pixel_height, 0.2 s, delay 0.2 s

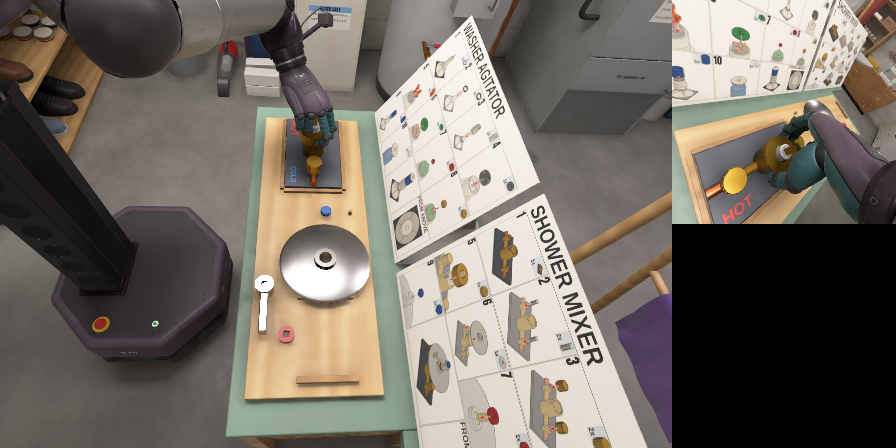R 5 581 596, 1 100 1, 63 1 -78, 50, tips 15 13 124, 23 78 125, 6 77 125, -10 43 56, -22 42 51. Base. Camera 668, 7 84 53, 100 -9 0

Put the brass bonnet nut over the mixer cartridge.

R312129087499620502485t504528494i499487498m500489497r500500500l500500500 B500500500
